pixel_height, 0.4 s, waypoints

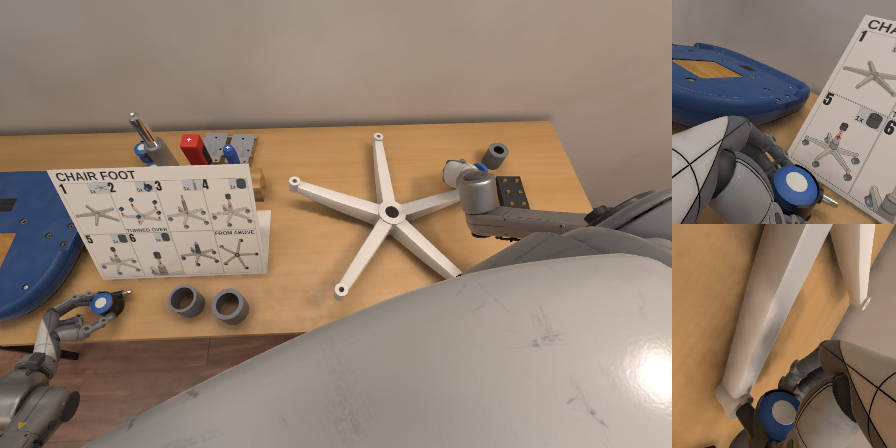R 384 743 562, 73 45 52, -68 41 61, 39, tips 13 19 133, 26 74 135, 6 73 134, -11 46 60. L -556 779 192, 51 61 61, 77 0 -64, 39, tips 14 -20 134, 27 -82 136, 7 -67 133, -11 -46 60. Base. Camera 814, 0 88 47, 100 0 0

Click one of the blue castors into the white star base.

R471172076497500497484t504540489i497483495m500485494r500500500 L101306034500500500485t496485497i498516497m500494503r500500500
